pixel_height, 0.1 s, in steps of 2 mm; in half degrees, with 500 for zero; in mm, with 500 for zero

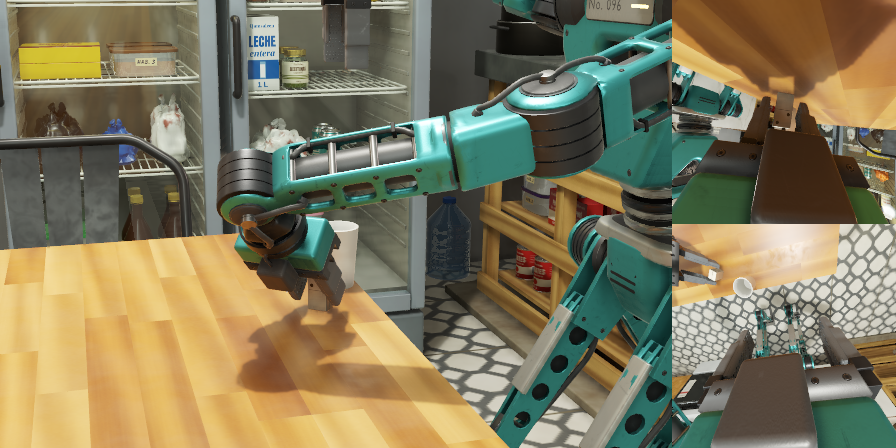R 12 107 1253, 0 100 0, -26 0 97, 94. L -23 351 1046, 30 70 65, -91 0 41, 38. Camera 1129, 0 25 97, 100 0 0

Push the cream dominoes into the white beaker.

R344055511 L315285390497504502508
